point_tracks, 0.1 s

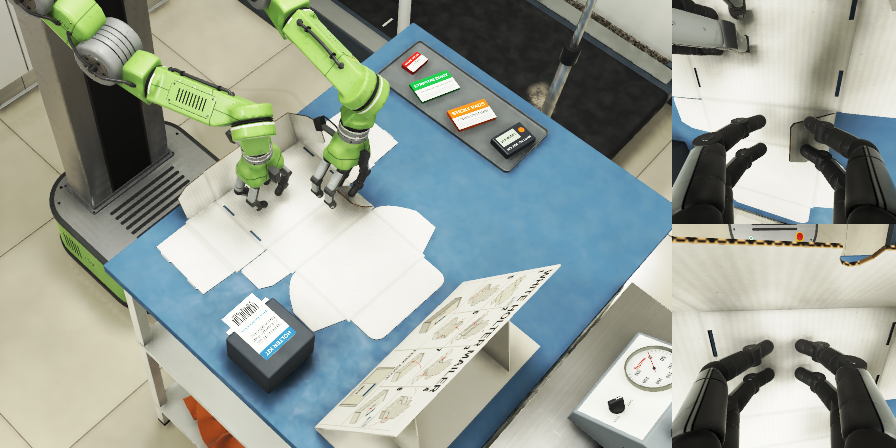R -146 -66 1880, 2 46 89, 71 -63 31, 23, tips 19 -18 146, 18 20 147, -18 20 147, -18 -20 146. L 1 -65 1846, -20 70 69, 68 -41 61, 41, tips 18 29 147, 18 -28 147, -18 -28 147, -18 28 146. Base. Camera 1581, 7 -53 -84
0: (258.1, 159.7, 1.774)
1: (256.0, 197.1, 1.874)
2: (271.3, 184.0, 1.887)
3: (0.019, -0.018, 0.146)
4: (0.018, 0.020, 0.147)
5: (-0.018, 0.020, 0.147)
6: (-0.018, -0.020, 0.146)
10: (347.9, 145.2, 1.764)
11: (345.8, 184.7, 1.865)
12: (325.1, 196.4, 1.828)
13: (0.018, 0.029, 0.147)
14: (0.018, -0.028, 0.147)
15: (-0.018, -0.028, 0.147)
16: (-0.018, 0.028, 0.146)
base: (0.000, 0.000, 0.000)

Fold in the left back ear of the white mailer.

0: (256.5, 165.4, 1.791)
1: (253.1, 202.7, 1.890)
2: (271.6, 186.7, 1.906)
3: (0.018, -0.028, 0.149)
4: (0.018, 0.021, 0.147)
6: (-0.018, -0.033, 0.151)
10: (357.2, 142.6, 1.768)
11: (354.8, 179.1, 1.873)
12: (334.6, 191.6, 1.839)
13: (0.018, 0.028, 0.147)
16: (-0.018, 0.027, 0.146)
